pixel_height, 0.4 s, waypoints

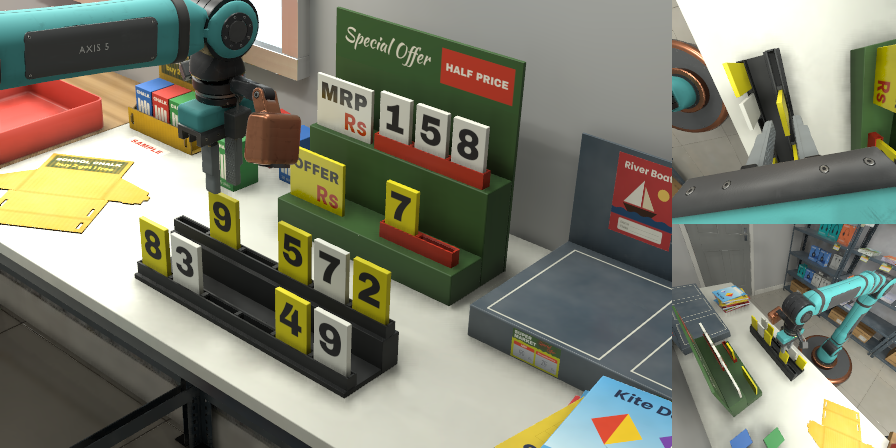R -145 680 1376, 0 100 0, 68 0 73, 26. Camera 844, 1 48 88, 100 -1 0

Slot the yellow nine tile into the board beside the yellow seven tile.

R223197136
